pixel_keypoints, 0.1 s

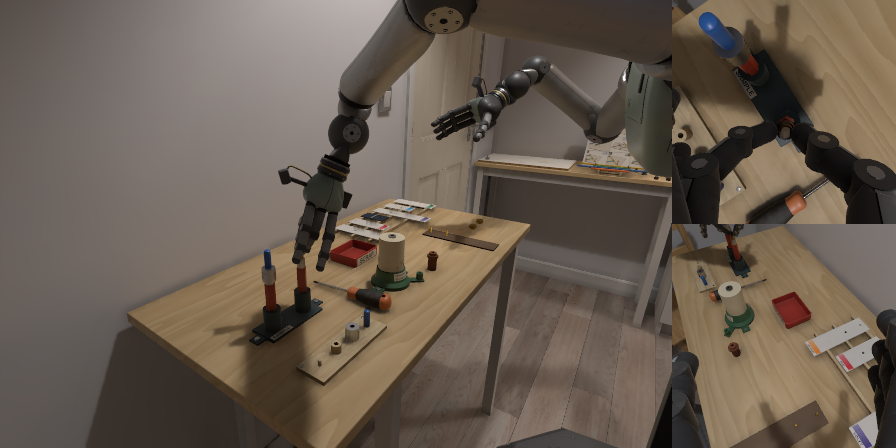R 332 -250 1045, -76 62 -18, -46 -33 82, 126, tips 0 -75 145, 23 74 147, 0 74 147, -23 74 147. L -67 44 745, -39 91 14, -26 -25 93, 10, tips 0 15 145, 23 -80 144, 0 -13 147, -23 -80 144. Base. Camera 1238, -1 -94 -34

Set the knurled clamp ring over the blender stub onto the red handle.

R649326500640369500601358500 L488447500464527505466536495t500503500i500483489m500496500r500483489 B500500500
